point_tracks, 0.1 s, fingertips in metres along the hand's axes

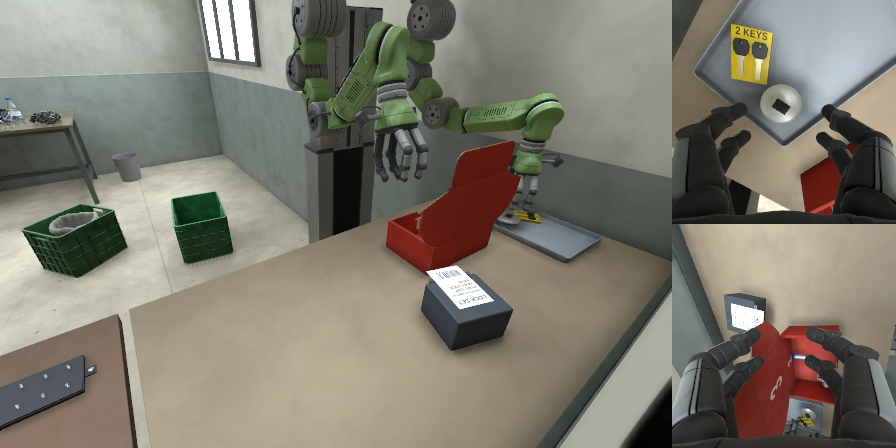R 138 -108 666, 15 97 20, -43 -12 90, 50, tips 19 -33 146, 18 33 146, -18 33 146, -18 -33 146. L 545 -77 943, -1 87 49, -22 48 -85, 83, tips 19 50 147, 18 -49 147, -18 -49 147, -18 49 147. Base. Camera 488, 1 -87 -50
0: (392.9, 115.0, 0.642)
1: (409.6, 172.4, 0.635)
2: (389.6, 173.1, 0.698)
3 thumb: (0.019, -0.033, 0.146)
4 index: (0.018, 0.033, 0.146)
5 middle: (-0.018, 0.033, 0.146)
6 ring: (-0.018, -0.033, 0.146)
10: (525.8, 159.6, 0.884)
11: (518.3, 205.0, 0.899)
12: (509.1, 191.2, 0.986)
13 thumb: (0.019, 0.050, 0.147)
14 index: (0.018, -0.049, 0.147)
15 middle: (-0.018, -0.049, 0.147)
16 ring: (-0.018, 0.049, 0.147)
base: (0.000, 0.000, 0.000)

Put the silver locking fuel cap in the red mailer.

0: (393.0, 115.1, 0.642)
1: (409.7, 172.6, 0.634)
2: (389.7, 173.3, 0.698)
6 ring: (-0.018, -0.034, 0.146)
10: (524.8, 163.0, 0.890)
11: (517.2, 207.9, 0.907)
12: (508.4, 194.2, 0.992)
13 thumb: (0.019, 0.047, 0.147)
14 index: (0.018, -0.047, 0.147)
15 middle: (-0.018, -0.047, 0.147)
16 ring: (-0.018, 0.047, 0.147)
